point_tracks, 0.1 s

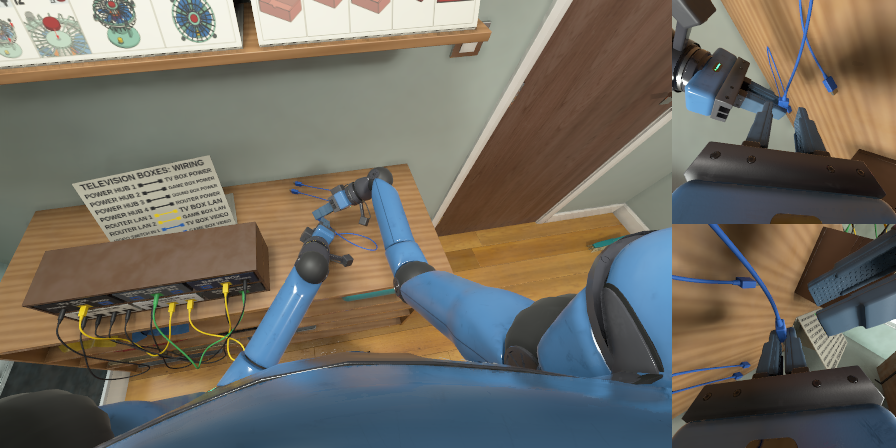R -55 -32 866, -80 41 42, -39 18 -91, 10. L -45 10 814, 4 -39 92, -56 75 35, 33. Base. Camera 833, 0 -53 -85
0: (348.7, 195.9, 0.816)
1: (319.7, 212.4, 0.880)
2: (315.6, 213.7, 0.853)
10: (315.8, 245.2, 0.704)
11: (315.3, 233.0, 0.823)
12: (324.9, 219.8, 0.805)
base: (0.000, 0.000, 0.000)

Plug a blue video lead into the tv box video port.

0: (349.1, 195.7, 0.816)
1: (319.1, 212.1, 0.875)
2: (316.3, 212.8, 0.857)
10: (316.6, 246.1, 0.705)
11: (316.4, 233.6, 0.824)
12: (326.0, 220.6, 0.805)
